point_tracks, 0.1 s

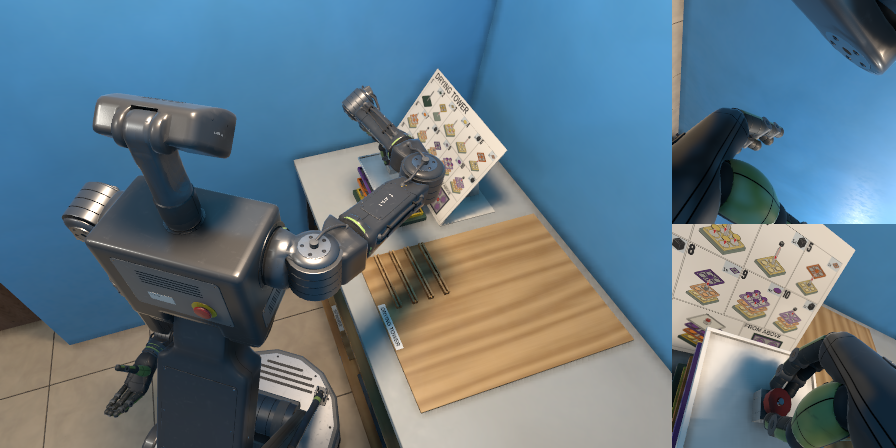R 164 -179 1261, 2 64 77, 100 6 -7, 20, tips 15 29 125, 24 64 125, 6 65 126, -10 42 56, -22 41 51. L -566 431 1150, -34 -4 -94, 7 -100 2, 96, tips 15 12 123, 21 -106 124, 4 -106 125, -13 -107 122, -28 -104 102. Base. Camera 1854, -1 -64 -77
0: (396.5, 126.1, 1.169)
1: (385.6, 159.8, 1.262)
2: (399.9, 160.5, 1.260)
3: (0.015, 0.029, 0.125)
4: (0.024, 0.064, 0.125)
5: (0.006, 0.065, 0.126)
6: (-0.010, 0.042, 0.056)
7: (-0.022, 0.041, 0.051)
10: (150.7, 376.2, 1.263)
11: (118.4, 367.0, 1.151)
12: (115.0, 411.9, 1.149)
13: (0.015, 0.012, 0.123)
14: (0.021, -0.106, 0.124)
15: (0.004, -0.106, 0.125)
16: (-0.013, -0.107, 0.122)
17: (-0.028, -0.104, 0.102)
base: (0.000, 0.000, 0.000)

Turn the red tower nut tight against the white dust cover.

0: (397.1, 126.3, 1.168)
1: (385.3, 160.3, 1.261)
2: (400.9, 160.5, 1.260)
3: (0.015, 0.026, 0.125)
4: (0.024, 0.067, 0.125)
5: (0.006, 0.068, 0.126)
7: (-0.021, 0.041, 0.051)
10: (150.7, 376.2, 1.263)
11: (118.4, 366.9, 1.151)
12: (115.0, 411.8, 1.149)
